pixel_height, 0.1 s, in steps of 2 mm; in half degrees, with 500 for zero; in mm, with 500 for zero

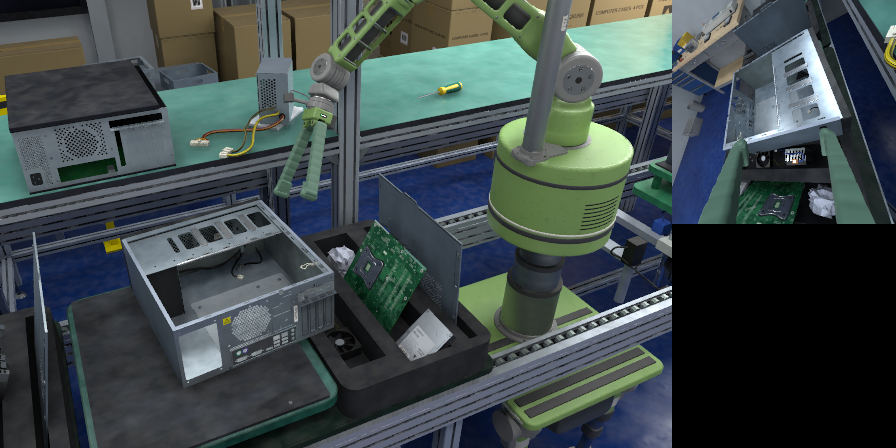R -103 757 1337, -28 78 -57, -48 40 78, 140. Camera 1846, 0 53 85, 100 0 0

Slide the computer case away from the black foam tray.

R294200534500500500500
